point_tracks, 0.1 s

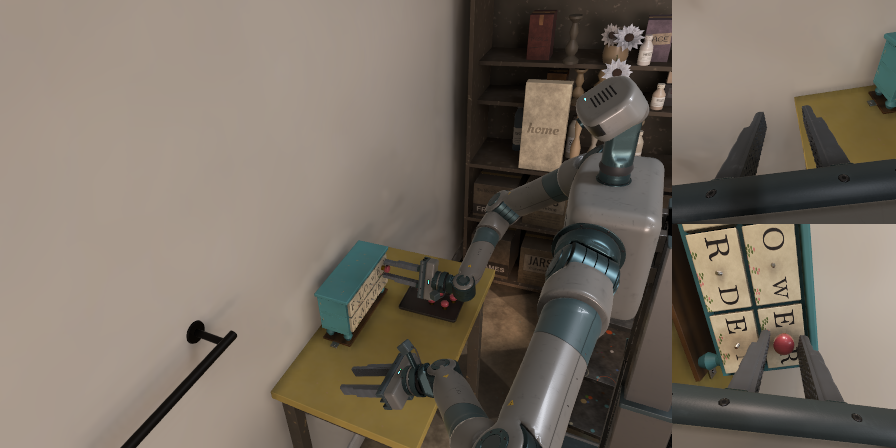R 173 150 1694, -87 -18 45, 3 -95 -32, 37. L 39 376 1216, -73 20 65, 48 -51 71, 48. Base. Camera 1199, -11 -84 -53
0: (420.7, 276.1, 1.640)
1: (386.1, 275.7, 1.703)
2: (387.2, 260.1, 1.685)
10: (391.6, 379.3, 1.138)
11: (357.7, 369.2, 1.240)
12: (344.6, 390.0, 1.192)
base: (0.000, 0.000, 0.000)

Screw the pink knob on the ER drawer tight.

0: (420.5, 276.0, 1.640)
1: (385.9, 273.4, 1.699)
2: (387.0, 262.4, 1.690)
10: (391.7, 379.3, 1.138)
11: (357.9, 369.2, 1.240)
12: (344.8, 390.0, 1.192)
